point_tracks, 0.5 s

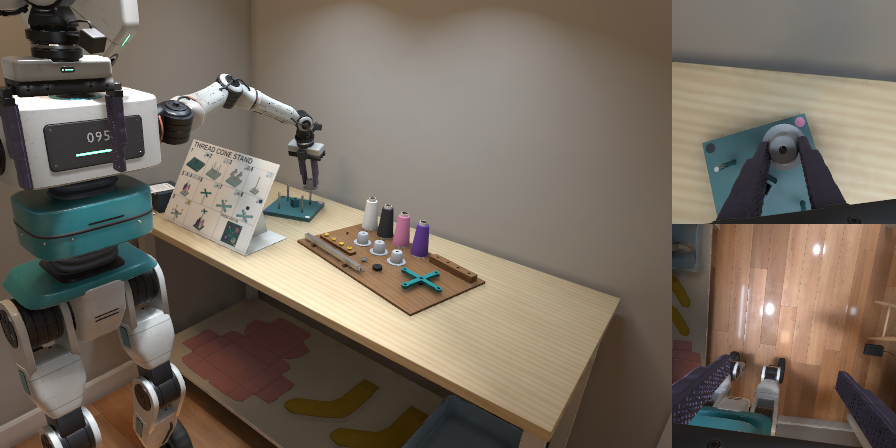R -397 -80 750, -6 92 39, -64 26 -72, 128. L -97 -162 1880, 8 77 64, 91 21 -36, 34. Base. Camera 701, 6 -92 -39
0: (62.3, 89.7, 0.703)
1: (120.8, 161.9, 0.803)
2: (21.0, 180.0, 0.697)
10: (306.0, 153.9, 1.804)
11: (316.0, 182.0, 1.870)
12: (303.3, 179.5, 1.890)
base: (0.000, 0.000, 0.000)

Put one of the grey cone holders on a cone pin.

0: (62.5, 89.8, 0.703)
1: (121.0, 162.0, 0.803)
2: (21.2, 180.0, 0.697)
10: (306.1, 155.7, 1.806)
11: (314.8, 183.6, 1.874)
12: (304.4, 181.5, 1.890)
